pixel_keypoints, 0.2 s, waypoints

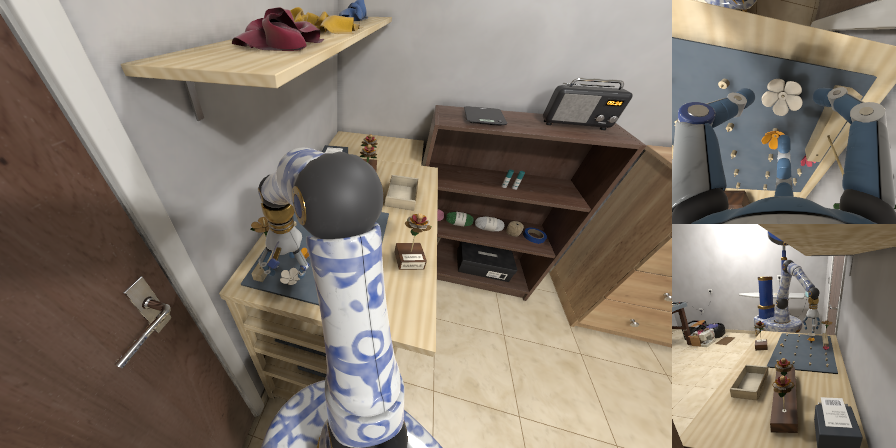R -132 117 755, -1 75 66, -81 -40 44, 74, tips 0 -45 147, 39 22 146, -39 23 146. Base. Camera 1504, 0 -76 -65

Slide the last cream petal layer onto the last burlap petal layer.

R448525521463580525441559515t500505499i495497499m505497499 B500500500
